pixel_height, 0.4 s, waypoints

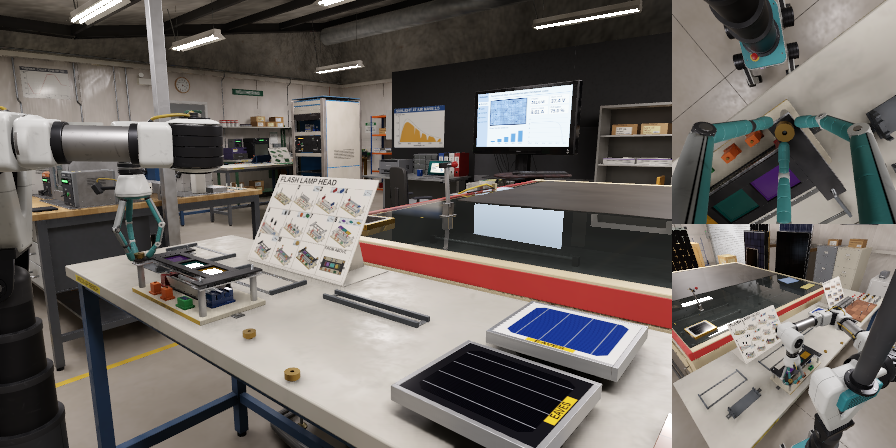R -505 275 1136, 0 100 0, 35 0 94, 33, tips 0 -23 200, 20 11 199, -20 11 199. Base. Camera 374, 0 18 98, 100 2 0

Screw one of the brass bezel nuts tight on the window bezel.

R138253100500411499501t500500500i499500500m500500500 B500500500
